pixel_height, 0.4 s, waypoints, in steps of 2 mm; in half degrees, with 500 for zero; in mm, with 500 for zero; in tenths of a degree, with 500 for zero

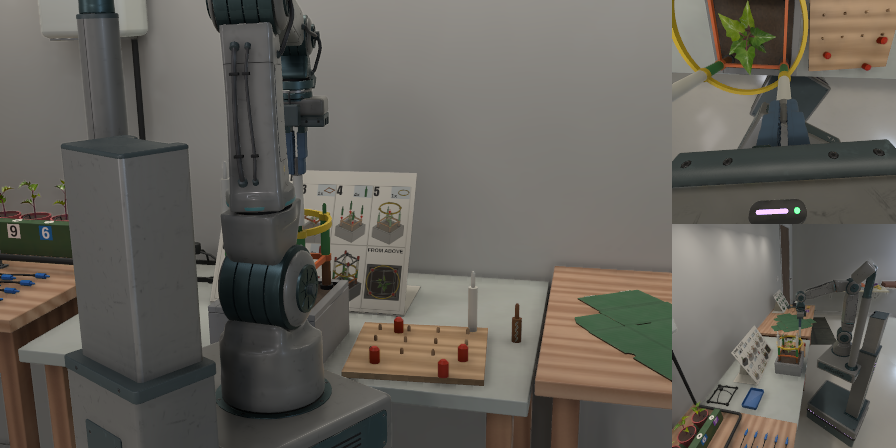R -75 257 1456, 1 100 1, 98 -1 -17, 7. Base. Camera 1367, -1 24 97, 100 3 0

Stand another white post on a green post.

R297178544500500500493 B500500500
